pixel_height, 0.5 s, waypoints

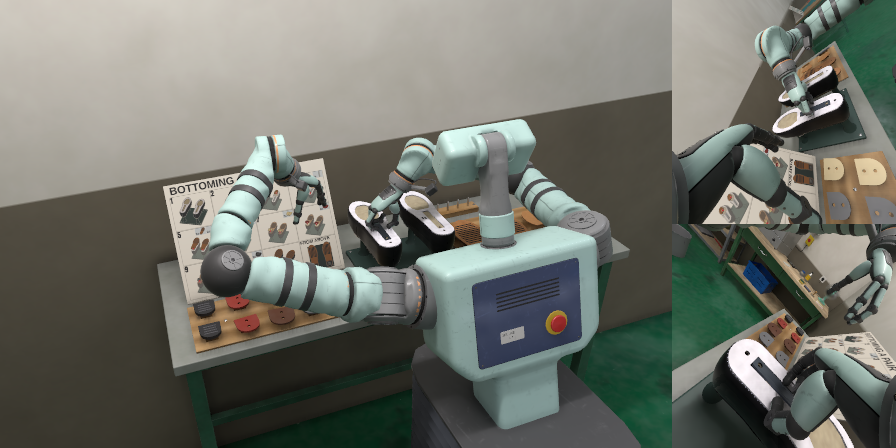R 88 768 1261, 0 100 0, -94 0 -33, 10, tips 14 23 91, 14 55 92, 5 36 62. L -85 664 1185, 0 100 0, -58 0 -82, 81, tips 13 10 103, 18 -89 104, 3 -90 105. Base. Camera 913, -2 51 86, 100 4 0

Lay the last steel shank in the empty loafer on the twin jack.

R400216173500500500506t499496500i499504500m500500500 L309210249500500500500t500500500i500500500m500500500 B500500500
